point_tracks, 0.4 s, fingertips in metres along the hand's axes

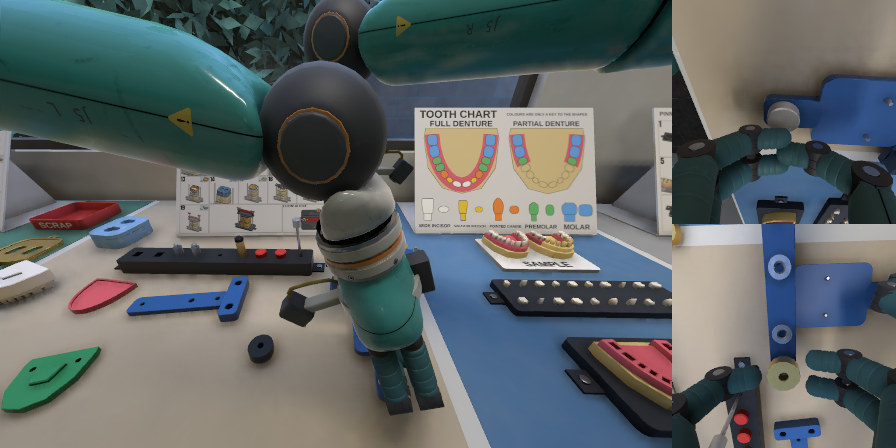R 7 38 324, 0 88 47, 1 47 -88, 34, tips 0 -26 129, 12 25 131, -12 25 131. L 74 145 231, 35 83 43, 1 -46 89, 0, tips 0 3 128, 12 -3 130, -12 -3 130. Base. Head 0 28. Camera 1071, 0 -88 -47
0: (340.1, 166.2, 0.267)
1: (339.1, 239.3, 0.347)
2: (340.1, 260.8, 0.300)
3 thumb: (0.000, -0.026, 0.129)
4 index: (0.012, 0.025, 0.131)
5 middle: (-0.012, 0.025, 0.131)
10: (375.2, 279.7, 0.179)
11: (403.9, 354.8, 0.239)
12: (409.2, 374.7, 0.222)
13 thumb: (0.000, 0.003, 0.128)
14 index: (0.012, -0.003, 0.130)
15 middle: (-0.012, -0.003, 0.130)
base: (0.000, 0.000, 0.000)
head: (0.000, 0.488)

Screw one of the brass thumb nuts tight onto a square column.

0: (339.0, 166.4, 0.267)
1: (324.4, 243.2, 0.338)
2: (354.5, 256.0, 0.310)
3 thumb: (0.000, -0.026, 0.130)
4 index: (0.012, 0.024, 0.131)
5 middle: (-0.012, 0.025, 0.130)
10: (373.2, 285.0, 0.186)
11: (401.7, 356.3, 0.247)
12: (406.8, 376.1, 0.229)
13 thumb: (0.000, 0.000, 0.126)
14 index: (0.012, 0.001, 0.128)
15 middle: (-0.012, 0.000, 0.128)
